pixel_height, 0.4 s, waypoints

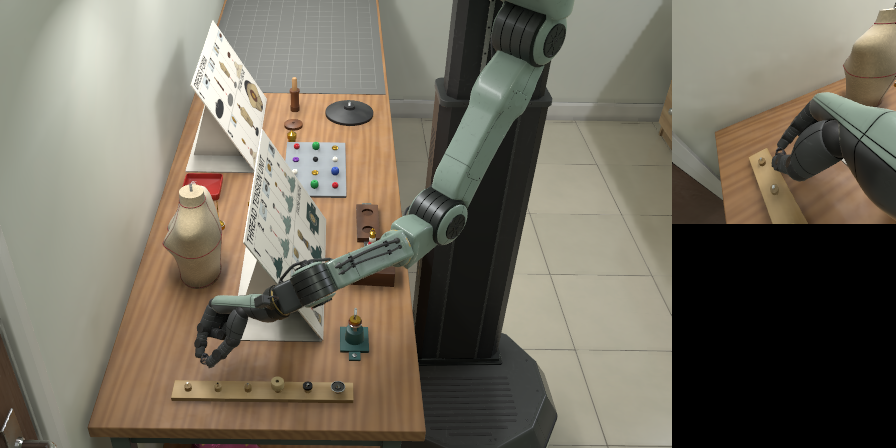R -231 1092 1014, -48 75 -45, -69 0 73, 3, tips 19 40 149, 22 71 151, 8 54 76, -14 51 67. Base. Camera 1163, 1 61 80, 100 -2 0

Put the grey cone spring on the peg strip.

R195363063500500500497t501511497i501489497m500500500r500500500 B500500500
